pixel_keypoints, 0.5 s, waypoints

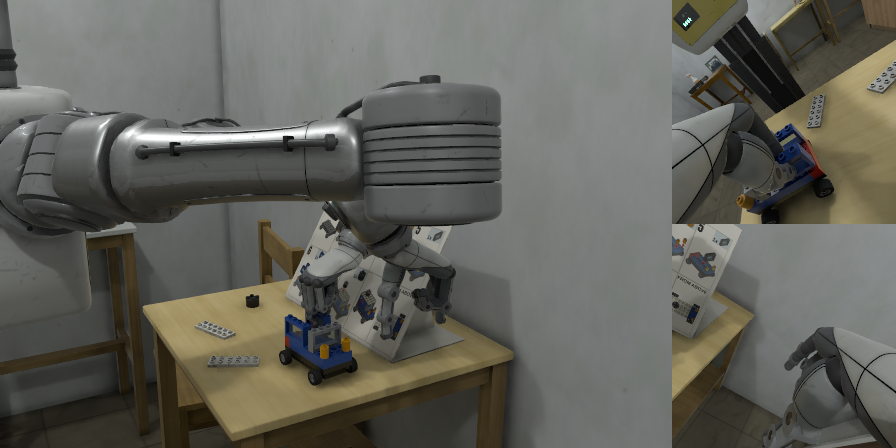R 113 141 939, -4 94 33, 88 -12 45, 56, tips 11 2 134, 16 100 136, 7 47 80, -11 43 71. L -33 183 1235, -5 98 19, 78 -8 62, 0, tips 18 -45 133, 18 -57 135, 7 -49 68, -11 -47 60. Base. Camera 566, 0 -97 -25

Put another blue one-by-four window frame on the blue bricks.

R583528500555649501596636499t500500500m500500500r500500500 L486552500486641500478644500t505461476i508538475m500500500r500501501 B500500500
